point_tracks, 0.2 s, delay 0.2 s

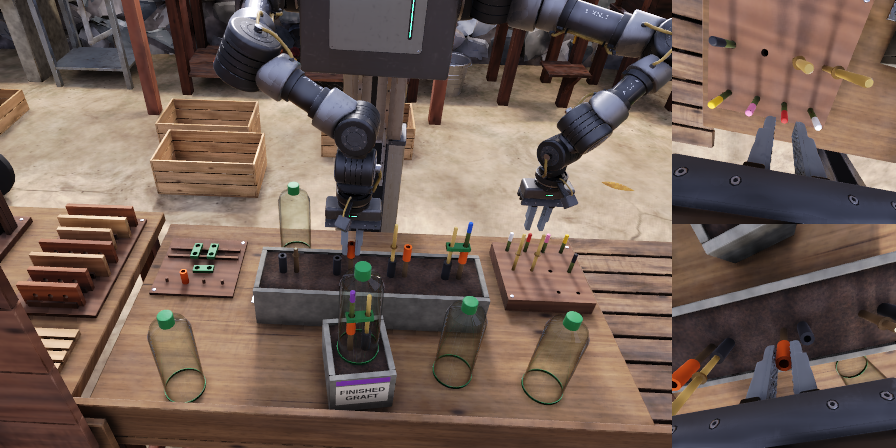R 33 52 1096, -2 78 63, -100 -4 2, 16. L 483 2 1247, -2 77 64, -100 -4 2, 21. Base. Camera 1689, 2 -77 -63
0: (352.8, 202.3, 1.020)
1: (358.7, 247.6, 1.096)
2: (342.0, 246.8, 1.096)
10: (547.5, 183.2, 1.171)
11: (525.1, 223.4, 1.248)
12: (541.9, 224.1, 1.247)
base: (0.000, 0.000, 0.000)

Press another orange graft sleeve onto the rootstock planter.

0: (352.8, 208.0, 1.029)
1: (355.0, 252.4, 1.104)
2: (345.8, 252.0, 1.105)
10: (542.4, 194.0, 1.194)
11: (520.8, 233.0, 1.270)
12: (537.4, 233.7, 1.269)
